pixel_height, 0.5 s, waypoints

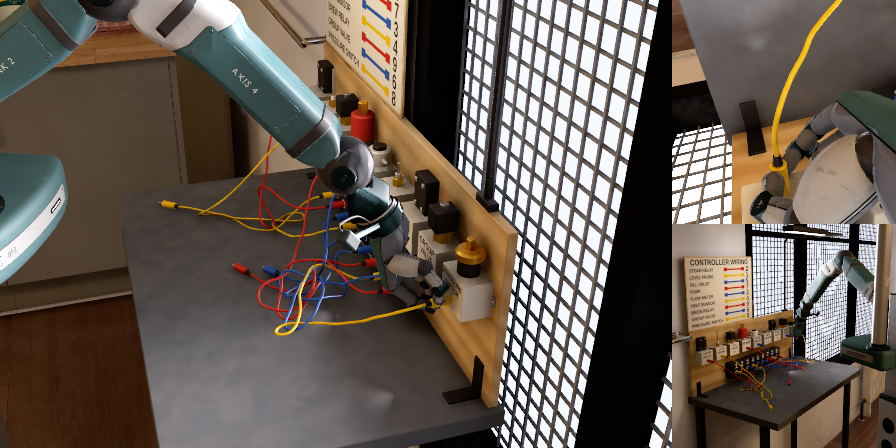R 147 653 917, 81 42 -41, -19 85 49, 2, tips 24 34 106, 19 57 107, 6 45 63. Base. Camera 808, 0 50 87, 100 0 0

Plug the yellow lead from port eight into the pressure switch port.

R445303157501502496499t500499500i500501501m500500500 B500500500
